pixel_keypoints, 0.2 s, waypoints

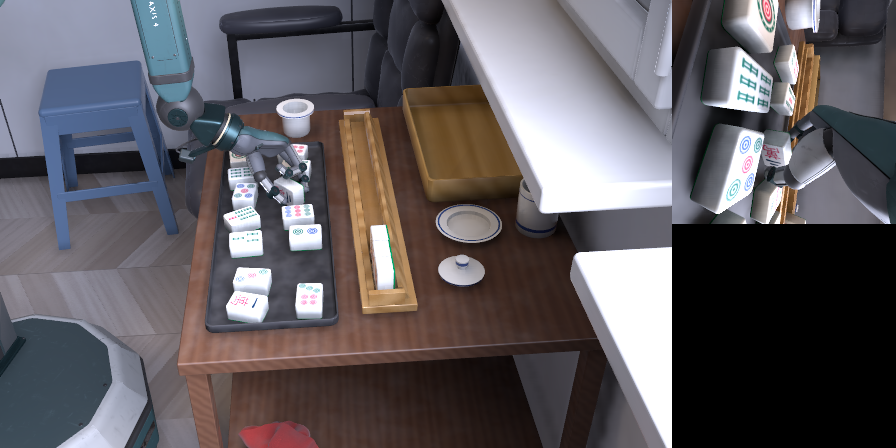R -74 -56 1355, 51 86 2, 70 -43 57, 22, tips 16 20 124, 15 71 125, 6 43 73. Camera 779, -3 -81 -59

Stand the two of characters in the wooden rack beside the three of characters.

R421360500448457501464444499t500504500i500496500m500500501
